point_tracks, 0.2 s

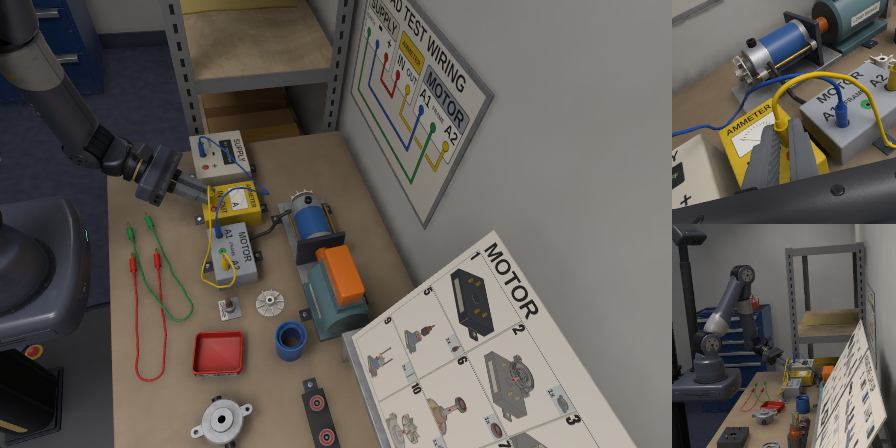R -264 -59 829, 84 38 39, -9 81 -59, 11. Base. Camera 765, 12 -58 -80
0: (146.2, 168.5, 0.782)
1: (208.1, 188.3, 0.838)
2: (203.9, 199.9, 0.820)
base: (0.000, 0.000, 0.000)

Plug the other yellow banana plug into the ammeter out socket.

0: (146.6, 170.4, 0.786)
1: (207.5, 192.0, 0.839)
2: (204.8, 199.5, 0.828)
